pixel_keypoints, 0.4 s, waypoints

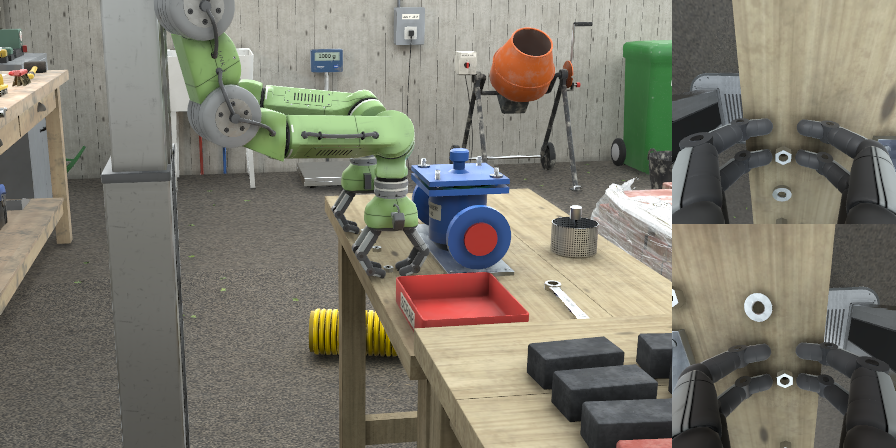R 98 92 1622, 1 96 26, -99 4 -13, 24, tips 18 -20 130, 18 20 130, -18 21 130, -18 -20 130. L 59 17 1901, 1 96 26, 99 -4 13, 23, tips 18 20 131, 18 -19 131, -18 -20 130, -18 21 131. Base. Camera 1315, -1 -96 -26

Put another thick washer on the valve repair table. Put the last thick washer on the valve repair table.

R553474499567569499540571499t500500500i500501500m500501500r500500500 L527426499538508500516509499t500501500i500499500m500499500r500500500 B500500500
